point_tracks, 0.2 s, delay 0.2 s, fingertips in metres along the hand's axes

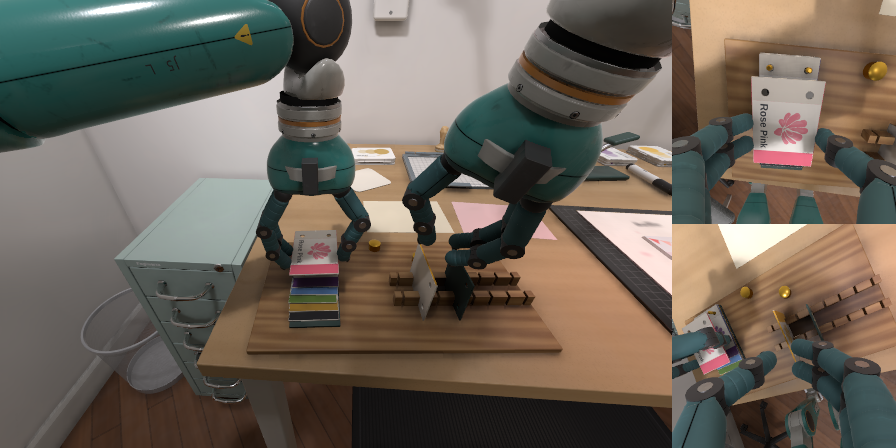R 108 15 280, -13 60 79, 91 40 -15, 13, tips 0 -15 146, 12 15 147, -12 15 146. L -27 34 353, -1 83 55, 100 -1 5, 55, tips 0 37 146, 12 -35 147, -12 -35 147. Base. Head -1 35. Camera 286, 0 -82 -57
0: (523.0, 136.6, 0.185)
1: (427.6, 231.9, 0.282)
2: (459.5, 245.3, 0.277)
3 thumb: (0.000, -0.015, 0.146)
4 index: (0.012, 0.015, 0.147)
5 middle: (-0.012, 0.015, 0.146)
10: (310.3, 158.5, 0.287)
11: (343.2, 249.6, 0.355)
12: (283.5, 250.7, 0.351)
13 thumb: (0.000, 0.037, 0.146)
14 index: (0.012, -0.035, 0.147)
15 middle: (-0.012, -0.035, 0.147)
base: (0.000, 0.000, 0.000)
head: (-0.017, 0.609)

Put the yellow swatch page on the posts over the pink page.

0: (494.8, 171.3, 0.185)
1: (422.1, 258.5, 0.282)
2: (455.0, 258.4, 0.283)
4 index: (0.012, 0.014, 0.147)
10: (310.2, 158.8, 0.287)
11: (337.4, 249.8, 0.355)
12: (289.6, 250.7, 0.352)
13 thumb: (0.000, 0.032, 0.145)
14 index: (0.012, -0.032, 0.147)
15 middle: (-0.012, -0.032, 0.147)
